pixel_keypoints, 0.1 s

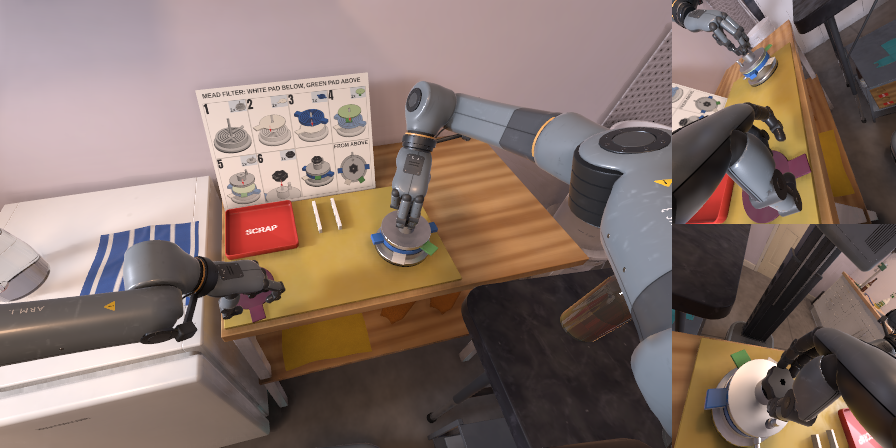R 158 -23 679, 0 64 76, -33 72 -61, 39, tips 16 19 123, 26 75 125, 6 73 124, -14 43 57. L -161 159 620, -1 64 77, -85 40 -34, 27, tips 17 -16 108, 27 -76 109, 6 -44 75, -13 -40 67. Base. Head -5 50. Camera 628, 0 -64 -77

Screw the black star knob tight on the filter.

R584419499579476487566491511t504524494i499488498m500491497r500499501 L405571499406628498431609501t500500500i500500500m500500500r500500499 B500500500 E500499
